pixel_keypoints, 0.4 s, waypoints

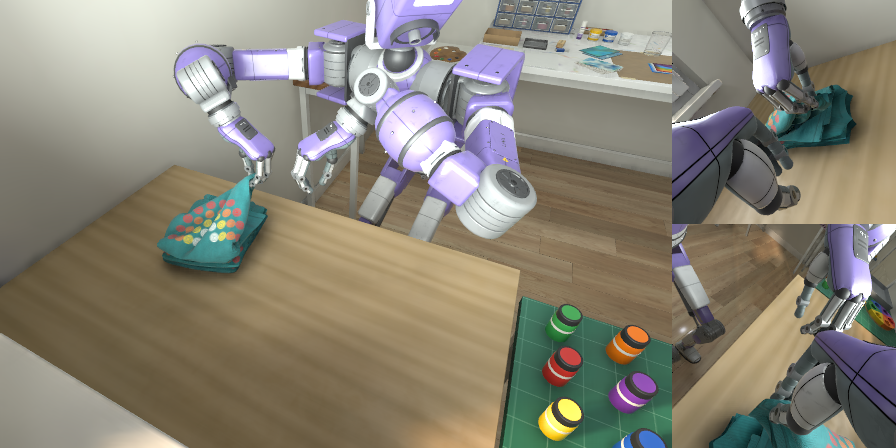R -174 -107 833, -12 70 71, 91 36 -21, 0, tips 15 33 124, 21 48 125, 5 49 127, -13 48 122. L -45 -92 799, -9 76 65, 94 -14 30, 20, tips 15 -29 124, 21 -64 125, 4 -65 125, -13 -65 121. Base. Camera 1404, -1 -74 -67

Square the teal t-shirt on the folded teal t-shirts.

R422363518419430516424433518t505536483i497481490m500487493r500500500 L481357500486433499470436501t500500500i500500500m500500500r500500501 B500500500
